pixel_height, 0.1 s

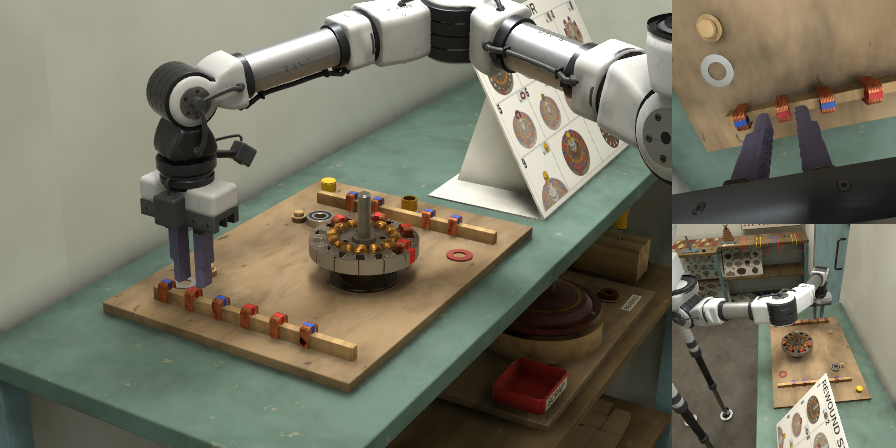R -174 590 1214, 0 100 1, 84 1 -54, 22. Base. Camera 656, 0 40 92, 100 0 0

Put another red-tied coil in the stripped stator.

R192276060500500500500 B500500500
